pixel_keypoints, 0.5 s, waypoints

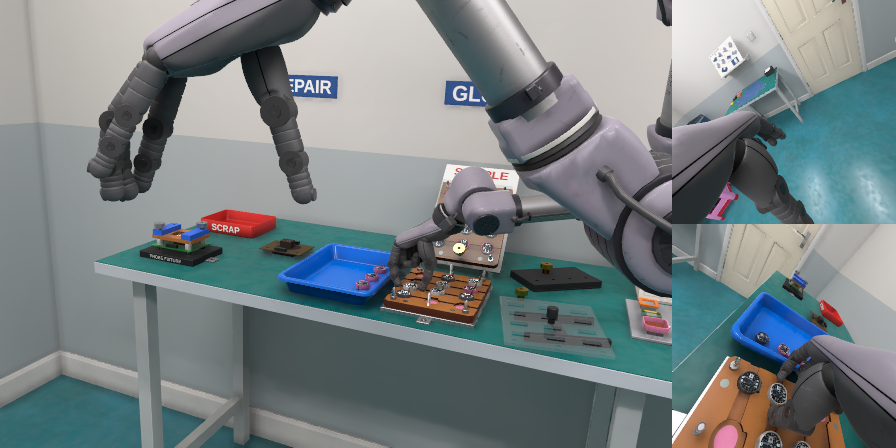R 147 114 1117, -4 97 25, -82 -18 55, 21, tips 15 22 124, 23 71 125, 5 44 65, -12 41 58, -27 39 53. L -81 -29 389, -4 97 25, 100 5 -6, 96, tips 15 12 123, 26 -105 124, 5 -106 125, -16 -106 122, -40 -102 103. Base. Camera 421, 4 -97 -25

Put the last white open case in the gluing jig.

R578484496583577494563568498t500499500i500501500m500500508r500499508l500499506 L378158500 B500500500
